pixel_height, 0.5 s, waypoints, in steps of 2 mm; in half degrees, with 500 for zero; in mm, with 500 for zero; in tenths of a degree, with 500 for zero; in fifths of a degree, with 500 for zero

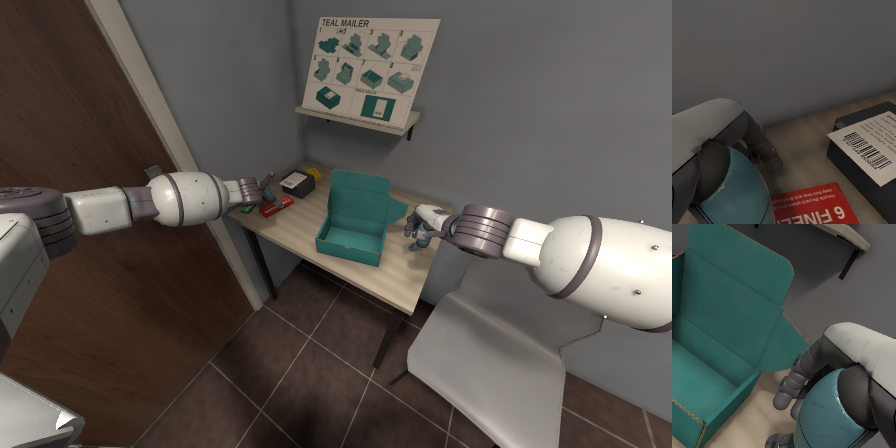R 223 483 440, -13 97 19, 7 -18 98, 26, tips 21 35 153, 30 81 155, 6 81 154. L -273 605 784, 40 83 39, 71 -1 -71, 50, tips 21 -9 154, 22 -106 155, 8 -54 93. Base. Head 18 44. Camera 1425, 0 69 72, 100 0 0

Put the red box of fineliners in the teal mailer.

R411239470500500500499t500500500i500500500m500501500 L274204398500500500501t500500500i500500500m500500500 B500500500
